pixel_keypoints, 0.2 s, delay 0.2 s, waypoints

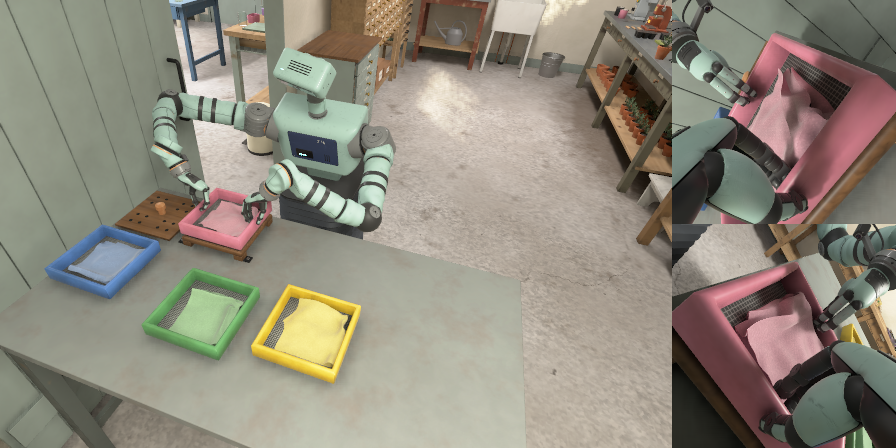R -441 -58 1270, -10 88 46, 95 22 -22, 7, tips 13 30 104, 19 49 107, 3 49 105. L -255 -11 1228, -11 88 46, 95 22 -21, 7, tips 11 -28 104, 14 -47 105, 3 -48 106. Base. Camera 858, 4 -77 -63

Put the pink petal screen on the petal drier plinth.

R362421501362473500367474502t501520492i498483493m501495498 L419441501421496502417494500t503479492i503517492m501508496 B499501500
